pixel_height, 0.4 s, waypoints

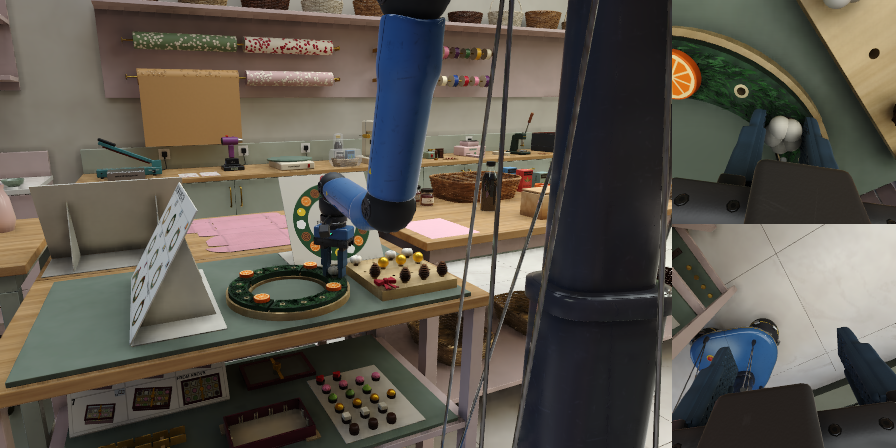R 710 255 1302, 0 100 0, 100 0 9, 94. L -10 410 1153, 0 100 0, 90 1 -43, 34. Base. Camera 466, 0 24 97, 100 1 0

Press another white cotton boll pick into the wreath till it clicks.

R585198210 L333268062500500500513
